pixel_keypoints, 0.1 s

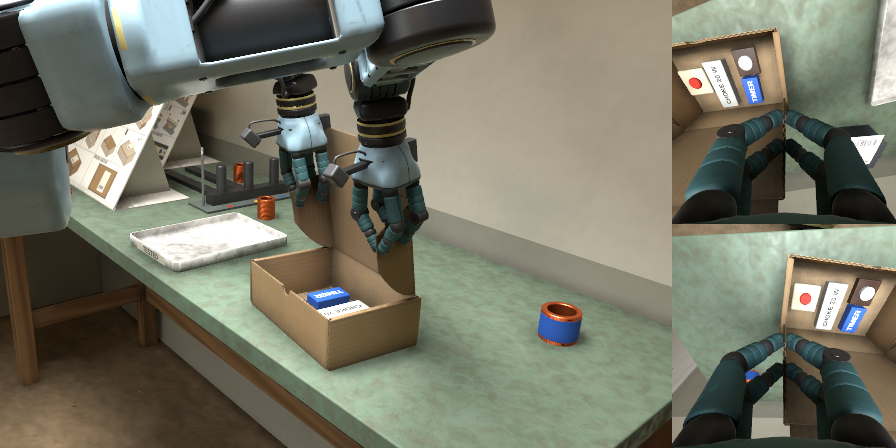R 72 18 846, 11 91 40, -64 -25 73, 0, tips 19 -6 131, 19 7 131, -19 7 131, -19 -6 130. L -44 -46 1021, 10 91 40, -42 -33 85, 0, tips 18 7 130, 19 -7 131, -19 -7 131, -19 7 131. Base. Camera 454, 4 -95 -32

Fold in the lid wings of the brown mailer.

R511419488542540497532531503t500516491i500476486m500479488r500520489 L437372476459471487466476488t500487493i500521488m500521488r500480489 B500500500
